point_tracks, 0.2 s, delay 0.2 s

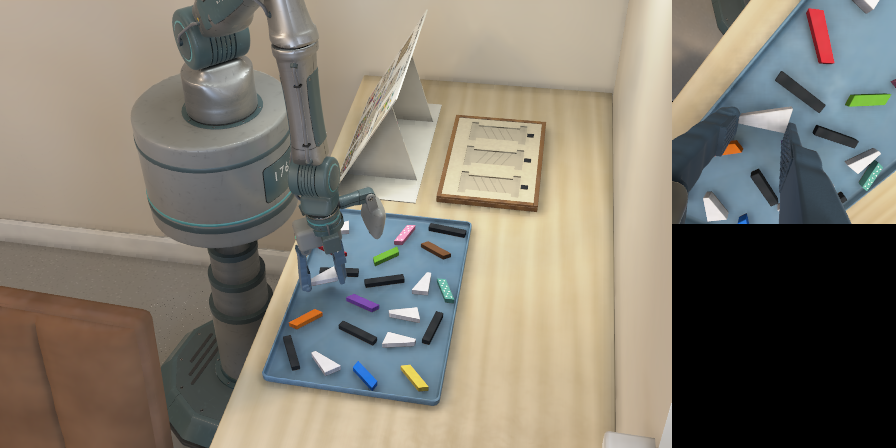R 3 100 1730, 17 75 65, 96 -28 7, 54. Base. Camera 1992, -5 -78 -63
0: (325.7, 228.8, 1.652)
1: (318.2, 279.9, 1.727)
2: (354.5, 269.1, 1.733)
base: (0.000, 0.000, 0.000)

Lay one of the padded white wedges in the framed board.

0: (342.4, 211.2, 1.638)
1: (329.4, 259.1, 1.719)
2: (363.8, 249.5, 1.730)
